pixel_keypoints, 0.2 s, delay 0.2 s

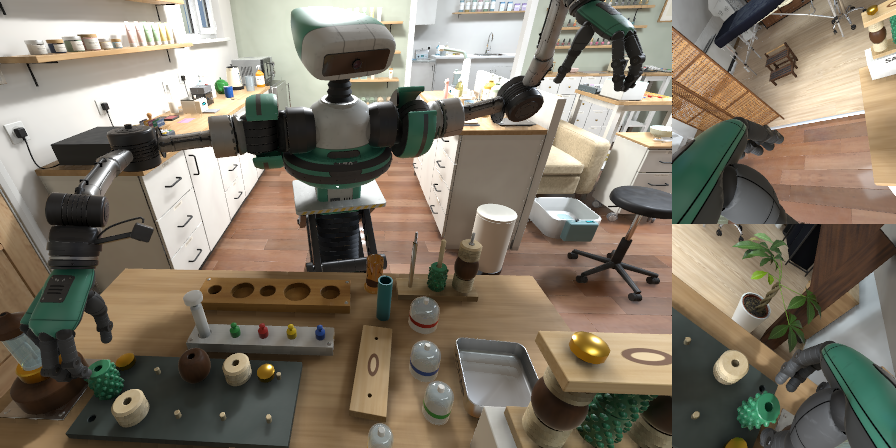R -379 200 509, 1 86 51, -3 51 -86, 48, tips 15 15 125, 24 78 126, 6 78 126, -10 40 66, -21 39 60. L 498 -283 645, 3 86 51, -45 -45 77, 96, tips 15 12 123, 21 -106 124, 4 -106 125, -13 -107 122, -28 -104 102. Base. Camera 530, -2 -86 -51

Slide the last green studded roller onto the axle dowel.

R233632531278684529248744524t500499500i500500500m500500500r500500500l500499500 L774177500 B500500500
